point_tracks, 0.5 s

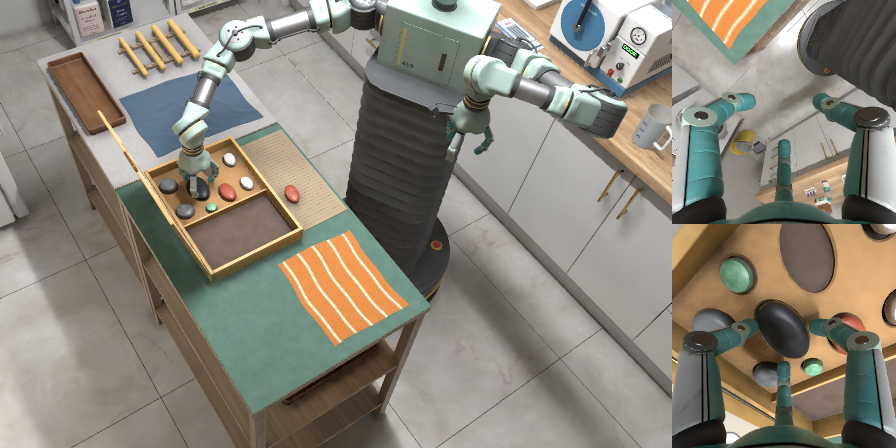R -416 -122 1969, -9 59 81, 86 45 -24, 65, tips 0 -41 147, 35 20 147, -35 20 146. L 310 -191 1636, -8 58 81, -43 -75 50, 73, tips 0 45 146, 39 -22 146, -39 -22 146. Base. Camera 1604, 9 -58 -81
0: (193.1, 155.6, 1.873)
1: (185.2, 176.1, 1.979)
2: (208.2, 188.5, 1.959)
3: (0.000, -0.041, 0.147)
4: (0.035, 0.020, 0.147)
5: (-0.035, 0.020, 0.146)
10: (471.1, 112.0, 1.539)
11: (449.4, 133.9, 1.659)
12: (468.8, 159.8, 1.613)
13: (0.000, 0.045, 0.146)
14: (0.039, -0.022, 0.146)
15: (-0.039, -0.022, 0.146)
base: (0.000, 0.000, 0.000)

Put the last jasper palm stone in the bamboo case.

0: (232.1, 150.1, 1.855)
1: (221.8, 171.0, 1.962)
2: (245.8, 183.7, 1.941)
3: (0.000, -0.042, 0.147)
4: (0.036, 0.020, 0.147)
5: (-0.036, 0.021, 0.146)
10: (471.3, 111.7, 1.540)
11: (449.5, 133.5, 1.660)
12: (469.0, 159.5, 1.613)
13: (0.000, 0.045, 0.147)
